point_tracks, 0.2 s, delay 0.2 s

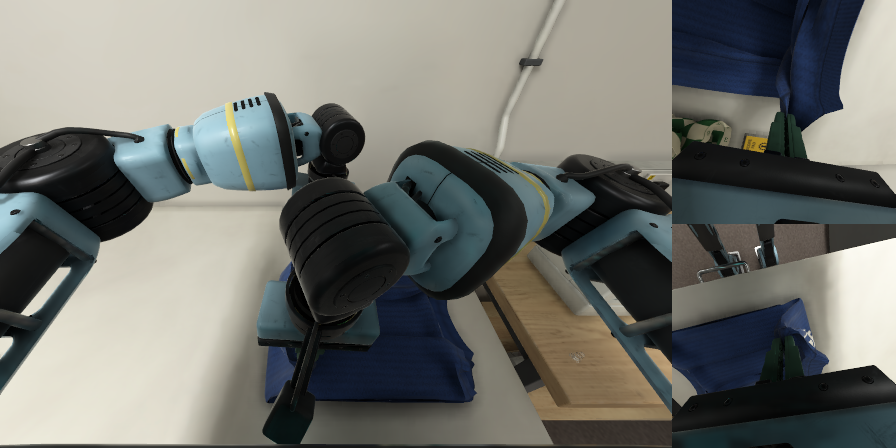R -36 164 293, -19 72 67, -98 -13 -13, 5. L -42 16 475, -20 73 65, -98 -15 -14, 2. Base. Head 0 42. Camera 1380, 0 -74 -67
0: (320.8, 304.7, 0.213)
1: (317.1, 349.2, 0.295)
2: (298.0, 348.1, 0.291)
10: (324.9, 182.5, 0.397)
11: (309.7, 229.6, 0.473)
12: (320.2, 231.2, 0.477)
base: (0.000, 0.000, 0.000)
head: (0.001, 0.732)

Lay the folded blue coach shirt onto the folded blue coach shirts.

0: (320.4, 304.7, 0.213)
1: (317.5, 349.2, 0.295)
2: (297.0, 348.1, 0.291)
10: (324.6, 182.5, 0.397)
11: (309.5, 229.6, 0.474)
12: (319.9, 231.1, 0.477)
base: (0.000, -0.012, 0.000)
head: (-0.001, 0.732)
